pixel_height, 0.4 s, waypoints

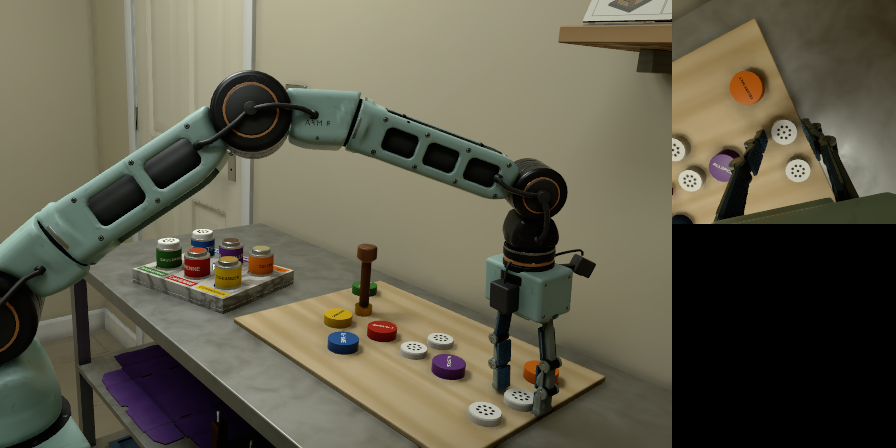R 275 413 747, 9 99 5, 51 0 -86, 61. Base. Camera 450, 1 25 97, 100 -5 0

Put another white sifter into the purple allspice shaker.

R520385037500500500467
